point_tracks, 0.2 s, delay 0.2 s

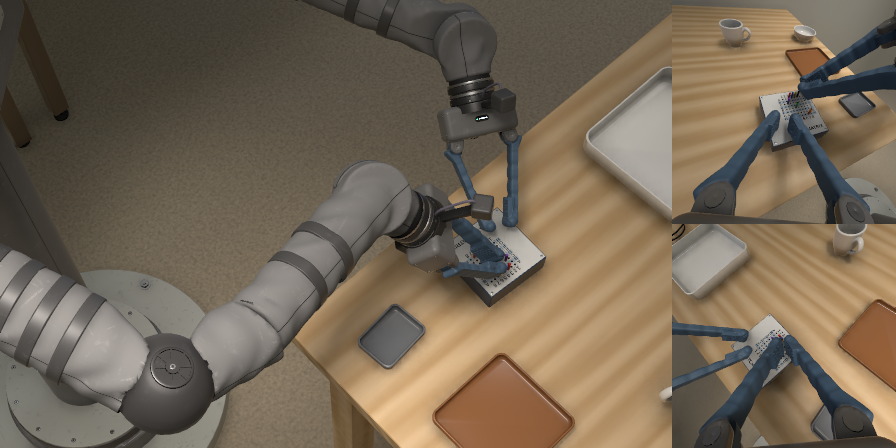R 204 51 1394, 66 33 68, 6 87 -49, 3. L 221 -6 1446, 21 97 7, -97 22 -10, 14. Camera 1315, -2 -49 -87
0: (436.4, 232.2, 1.312)
1: (489.2, 254.2, 1.399)
2: (491.5, 269.4, 1.388)
10: (479.3, 132.3, 1.438)
11: (485.3, 221.3, 1.444)
12: (508.9, 216.0, 1.448)

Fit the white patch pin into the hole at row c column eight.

0: (436.4, 234.6, 1.318)
1: (489.2, 257.1, 1.404)
2: (491.2, 270.6, 1.394)
10: (476.9, 137.3, 1.450)
11: (482.3, 225.5, 1.459)
12: (505.8, 220.1, 1.463)
